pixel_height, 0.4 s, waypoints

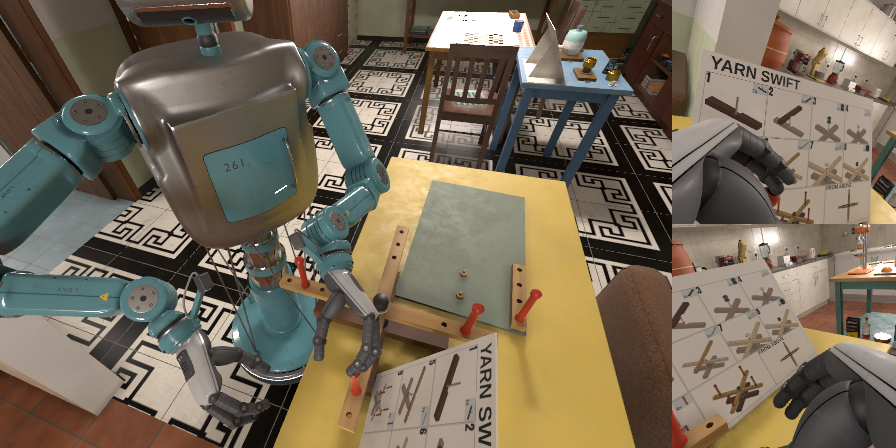R -142 537 194, 77 64 6, 8 0 -100, 39, tips 15 20 124, 21 74 125, 4 74 125. L -19 489 214, -37 47 -80, -90 2 43, 39, tips 15 -19 125, 21 -74 126, 5 -74 125. Base. Camera 678, -3 69 72, 100 4 0

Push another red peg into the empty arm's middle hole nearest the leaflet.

R260385141500500500499t500500500i500500500m500500500 L338353199502499501499t501500500i500500500m497499501 B500500500
